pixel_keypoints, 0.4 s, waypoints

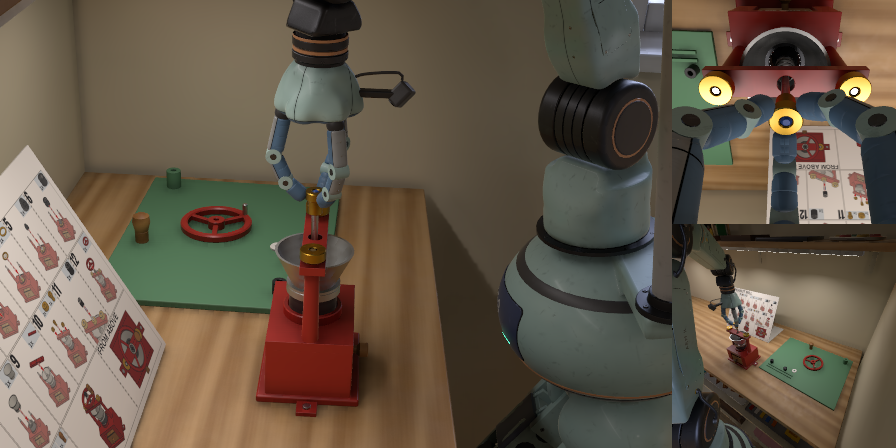R -22 -40 1108, -3 90 43, -52 36 -78, 19, tips 0 -16 146, 16 9 146, -15 9 146. Base. Camera 692, 4 -90 -44

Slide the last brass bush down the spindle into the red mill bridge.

R483316507486461502475471512t500511495i486492493m513491493
